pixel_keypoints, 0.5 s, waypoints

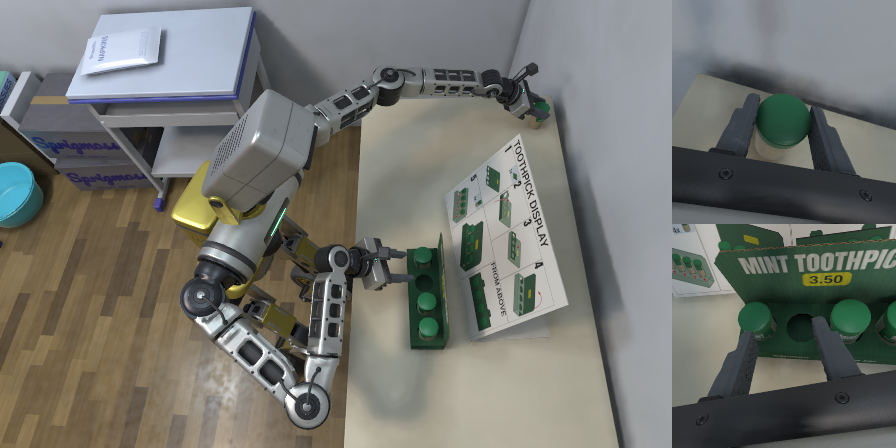R 161 101 1094, 82 12 57, 21 85 -48, 51. L 604 -338 1348, 88 21 43, 2 88 -47, 44. Base. Camera 1172, -11 -46 -88

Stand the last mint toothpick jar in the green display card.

R527557500 L660286462689331455691309450 B500500500
